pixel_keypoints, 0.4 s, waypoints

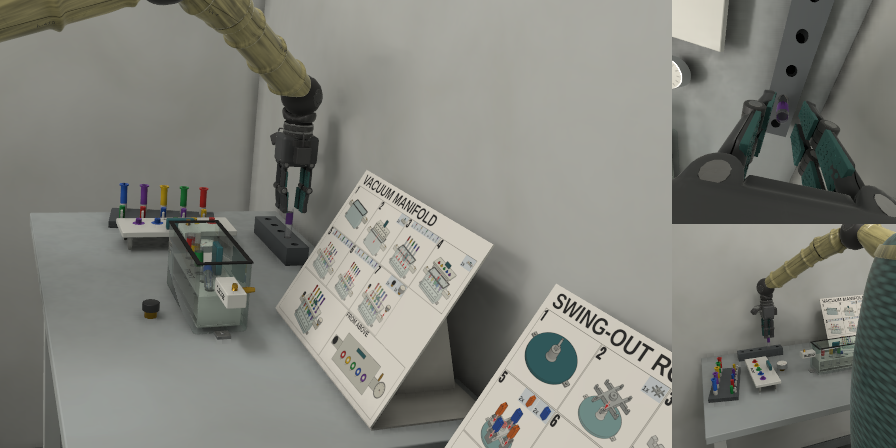R -96 -47 1758, -11 96 27, 92 -1 39, 30. Camera 576, 10 -95 -28

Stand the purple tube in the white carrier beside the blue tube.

R459393502
